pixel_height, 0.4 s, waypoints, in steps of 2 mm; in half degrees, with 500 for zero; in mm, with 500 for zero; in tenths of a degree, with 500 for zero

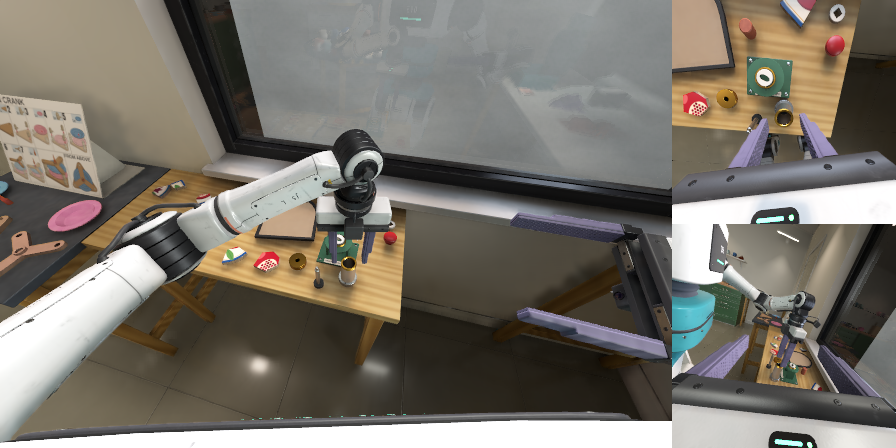R 258 261 158, -94 7 32, 30 -19 93, 128. L 31 437 281, 0 100 0, 100 0 -1, 57. Base. Camera 1326, 0 75 66, 100 0 0

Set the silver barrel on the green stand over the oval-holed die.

R527262532 L347269415500500500500 B500500500
